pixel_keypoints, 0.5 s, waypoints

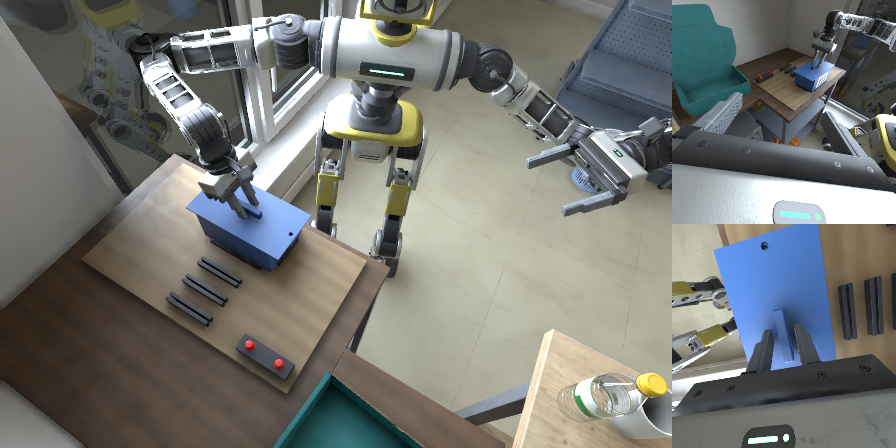R -193 -37 852, 22 65 73, -50 72 -48, 30. L 372 -69 678, -94 31 12, -16 -74 66, 110. Base. Camera 837, 5 -53 -85

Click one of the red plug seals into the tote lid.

R384408439418464444399490441 L783405500
